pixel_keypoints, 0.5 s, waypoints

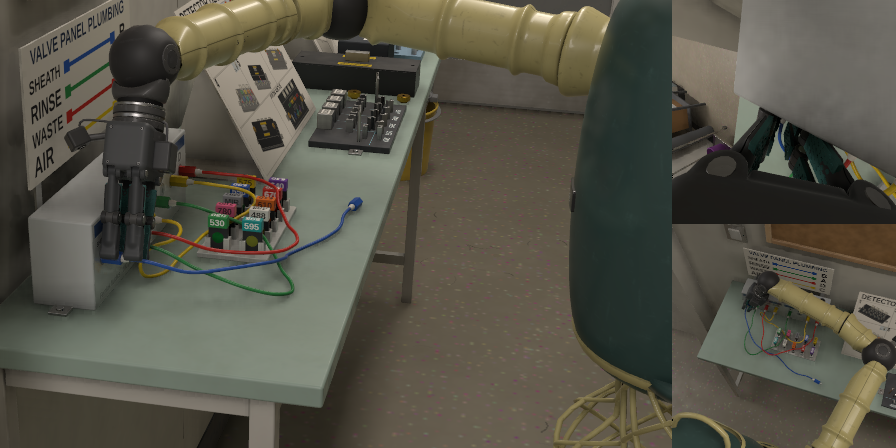R -255 27 1359, -8 99 -9, 14 10 98, 13. Camera 628, 4 -92 -38

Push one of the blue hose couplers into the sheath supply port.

R303387500290530504295532495
